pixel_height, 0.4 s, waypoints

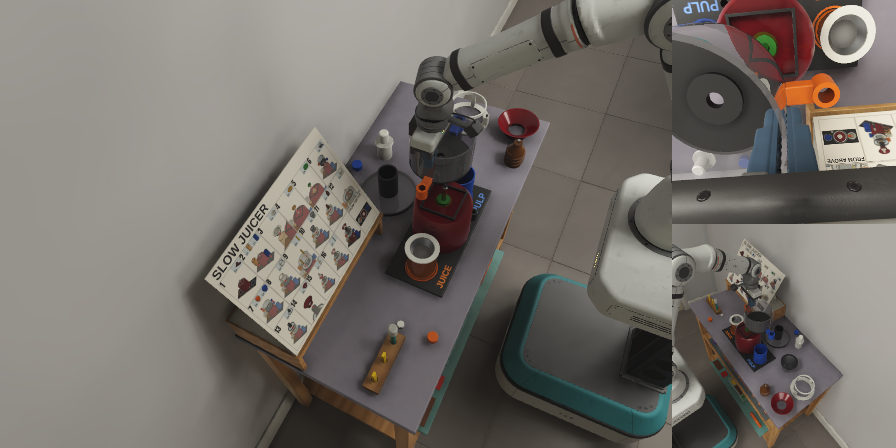R 104 859 691, 0 100 0, -48 0 -88, 4. Camera 1177, -10 84 53, 99 12 0

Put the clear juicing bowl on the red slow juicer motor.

R434182313501500500496
